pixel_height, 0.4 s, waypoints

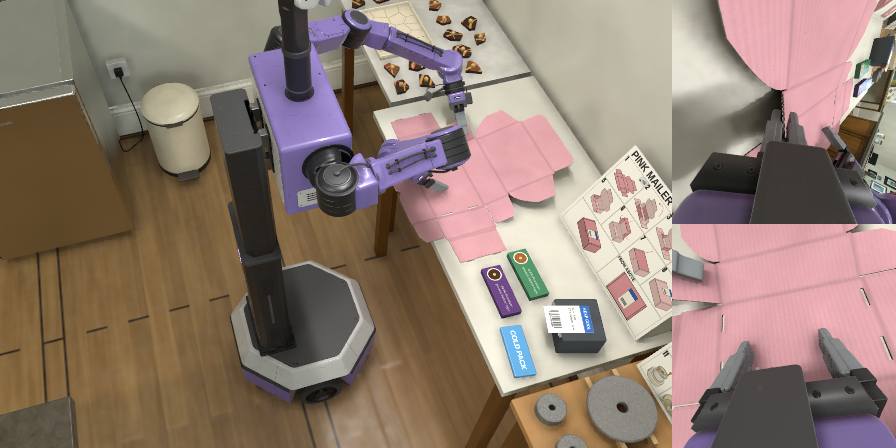R 295 1605 1320, 69 69 22, 30 0 -95, 94. L 391 1585 1484, 23 69 -69, -11 -68 -72, 11. Base. Camera 1626, 0 82 58, 100 1 0

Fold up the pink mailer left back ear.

R435177010499500503500 L457126059512526462497 B500500500
